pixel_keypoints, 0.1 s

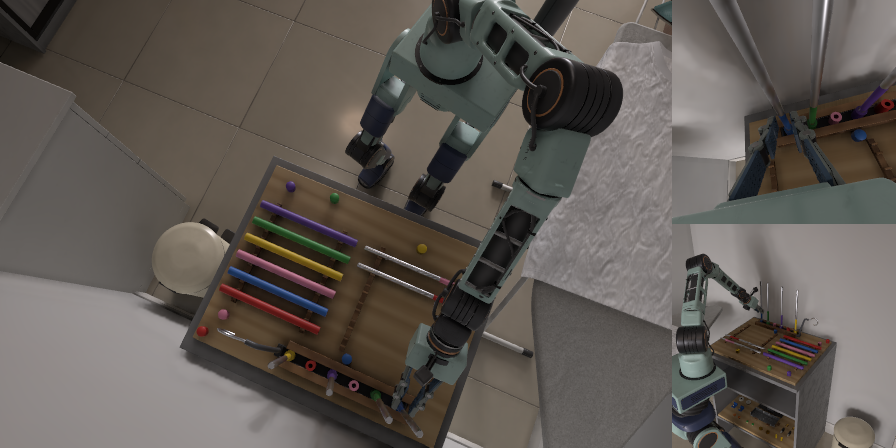R 142 357 914, -27 79 54, -92 -39 10, 23. Base. Camera 1100, -1 -22 -97

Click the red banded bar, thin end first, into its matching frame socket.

R596690503583751505564738506 B500500500
